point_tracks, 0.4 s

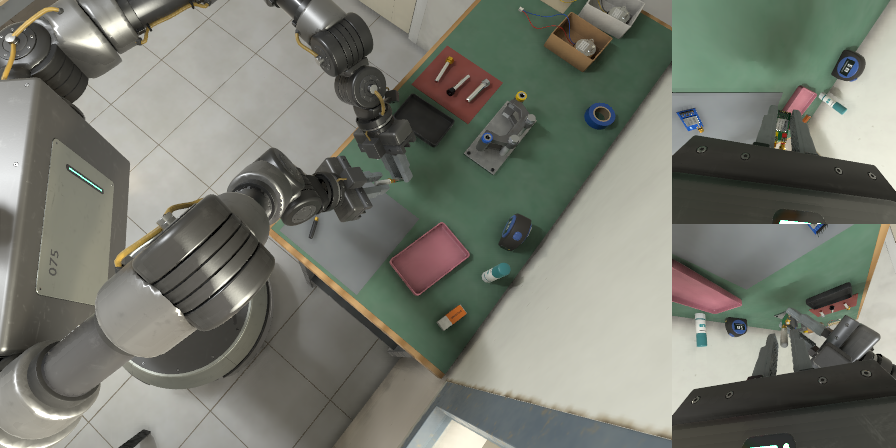R 83 -79 830, 73 -17 66, -45 -85 28, 19. L 135 -102 884, 44 69 57, 67 16 -72, 19. Camera 908, 0 -29 -96
0: (332.1, 189.3, 0.751)
1: (382.3, 190.5, 0.825)
2: (372.9, 174.2, 0.835)
10: (377.9, 125.6, 0.815)
11: (407.8, 174.1, 0.870)
12: (393.1, 172.7, 0.898)

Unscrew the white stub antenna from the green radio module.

0: (331.9, 189.3, 0.750)
1: (379.8, 191.7, 0.829)
2: (374.9, 172.6, 0.830)
10: (377.9, 125.6, 0.815)
11: (404.1, 173.8, 0.876)
12: (396.5, 173.1, 0.891)
